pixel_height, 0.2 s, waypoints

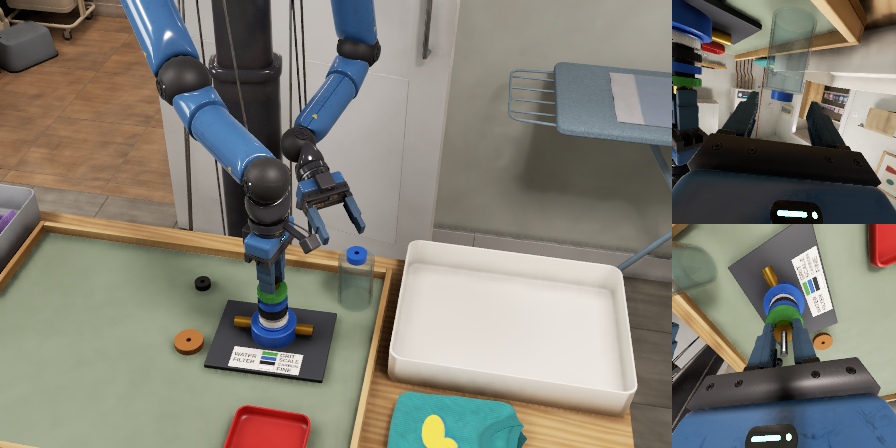R -102 974 1022, 0 100 0, -42 0 -91, 25. L 26 992 1182, 41 34 -84, 90 0 44, 68. Base. Camera 1134, 1 64 77, 100 -1 0

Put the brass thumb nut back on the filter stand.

R271279160499501500512 L341230142 B500500500
